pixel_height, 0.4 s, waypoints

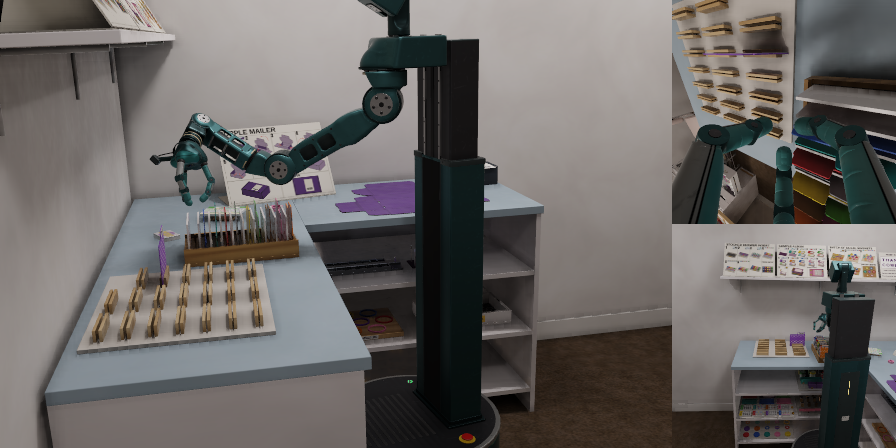R -404 416 1889, 11 86 -49, 38 42 82, 31, tips 0 -23 152, 19 11 152, -22 13 152. Base. Camera 603, -1 26 97, 100 4 0

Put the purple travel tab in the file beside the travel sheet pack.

R156212185500500503503t500498500i503501500m500501501 B500500500
